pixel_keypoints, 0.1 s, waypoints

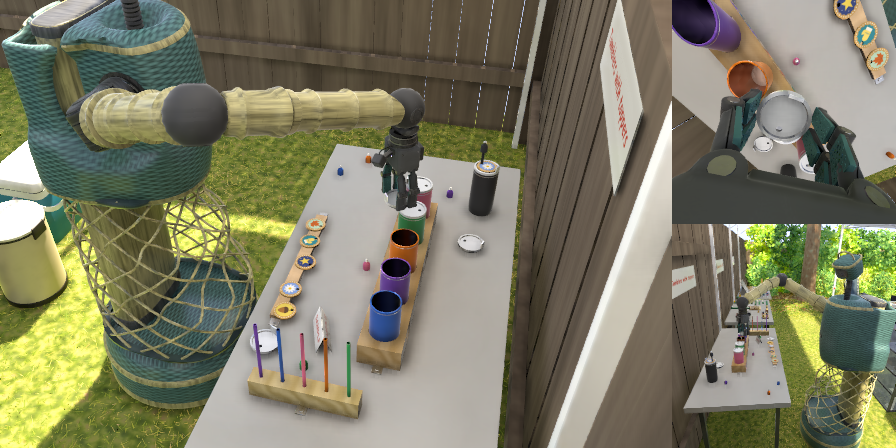R 151 -72 1549, 1 78 63, -37 -58 72, 66. Base. Camera 1147, -1 -78 -63

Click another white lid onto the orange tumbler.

R565411483565489485561460483
